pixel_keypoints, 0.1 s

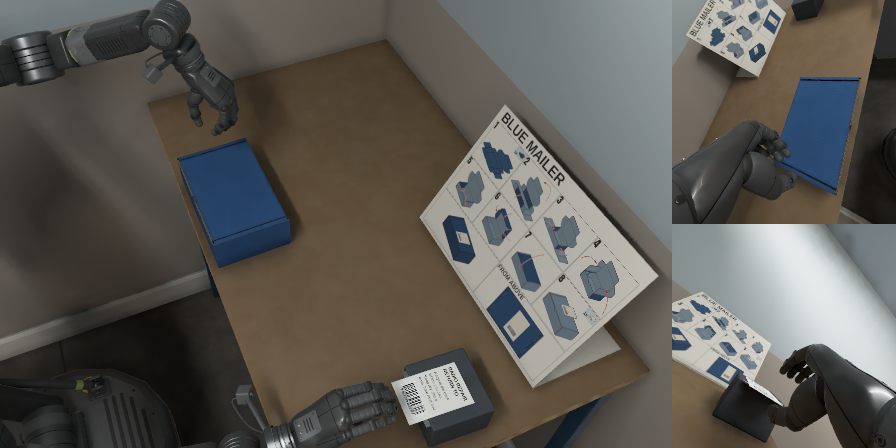R 62 284 1027, 85 4 53, 42 -67 -61, 49, tips 15 16 124, 21 79 125, 4 80 125, -13 79 122, -27 80 110. L -258 -199 1321, -25 55 80, -93 -37 -4, 21, tips 15 -29 124, 21 -64 125, 4 -65 125, -13 -65 122, -28 -68 109. Base. Camera 1941, 0 -62 -78

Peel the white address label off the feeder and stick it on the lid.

R480778507536782505555751509t500503500i500498500m500498500r500496500l500496500 L378287500364347500380356500t500500500i500500500m500500500r500500500l500500500 B500500500
